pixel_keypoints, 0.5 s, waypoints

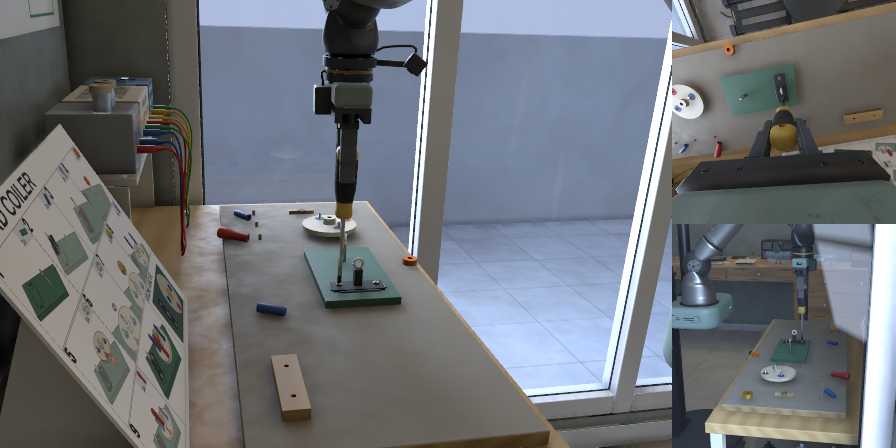R 13 -73 894, -4 95 32, 11 32 -94, 31. Base. Camera 429, 3 -95 -32

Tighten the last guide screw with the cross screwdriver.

R511286498520418484494422513
